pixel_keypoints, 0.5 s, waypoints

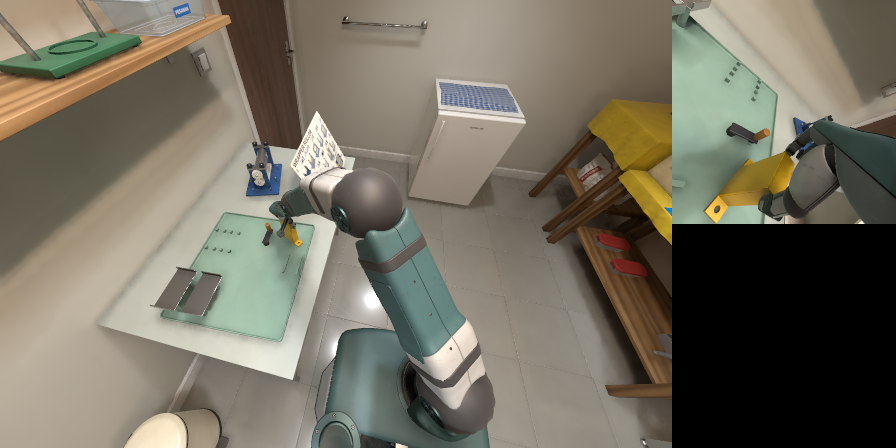R -189 -10 851, 13 45 88, -79 -49 36, 37, tips 15 11 124, 15 81 125, 7 45 64. Base. Camera 803, 0 -60 -80

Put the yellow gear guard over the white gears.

R434457436451489447442481442t501510499i501489499m500500500 B500500501
